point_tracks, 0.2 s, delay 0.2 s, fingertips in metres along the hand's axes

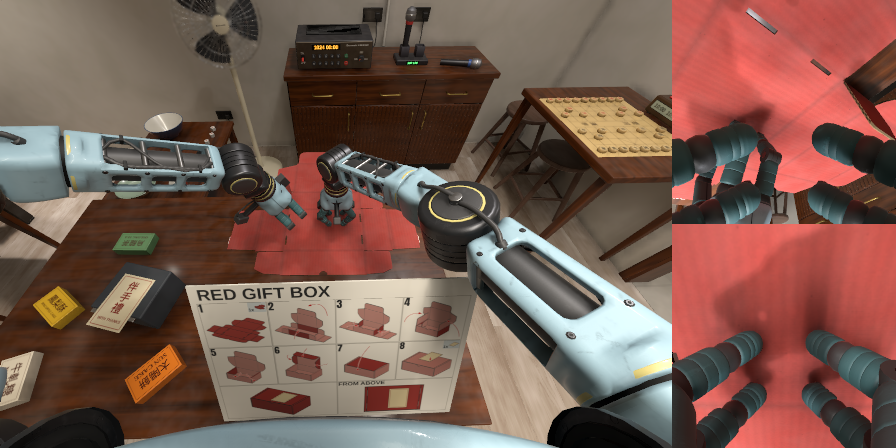R 0 -20 751, -1 50 86, -100 2 -2, 24, tips 19 -20 131, 19 21 131, -19 19 131, -19 -19 131. L -119 -38 650, 21 25 95, -66 -68 32, 26, tips 19 21 110, 19 -21 109, -19 -21 109, -19 21 109. Base. Head 0 53. Camera 606, 0 -61 -79
0: (335.3, 191.1, 0.648)
1: (342.7, 216.1, 0.752)
2: (327.5, 216.5, 0.751)
3 thumb: (0.019, -0.020, 0.131)
4 index: (0.019, 0.021, 0.131)
5 middle: (-0.019, 0.019, 0.131)
6 ring: (-0.019, -0.019, 0.131)
10: (265.4, 190.4, 0.537)
11: (282.3, 201.9, 0.657)
12: (293.1, 213.9, 0.643)
13 thumb: (0.019, 0.021, 0.110)
14 index: (0.019, -0.021, 0.109)
15 middle: (-0.019, -0.021, 0.109)
16 ring: (-0.019, 0.021, 0.109)
base: (0.000, 0.000, 0.000)
head: (-0.001, 0.921)

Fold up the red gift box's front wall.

0: (335.1, 196.3, 0.661)
1: (346.8, 219.6, 0.766)
2: (323.1, 220.1, 0.765)
3 thumb: (0.018, -0.028, 0.134)
4 index: (0.019, 0.039, 0.134)
5 middle: (-0.019, 0.020, 0.131)
6 ring: (-0.019, -0.020, 0.131)
10: (278.6, 235.1, 0.502)
11: (289.7, 237.2, 0.624)
12: (291.5, 256.0, 0.611)
13 thumb: (0.019, 0.021, 0.109)
16 ring: (-0.019, 0.022, 0.109)
base: (0.000, 0.000, -0.001)
head: (-0.002, 0.921)
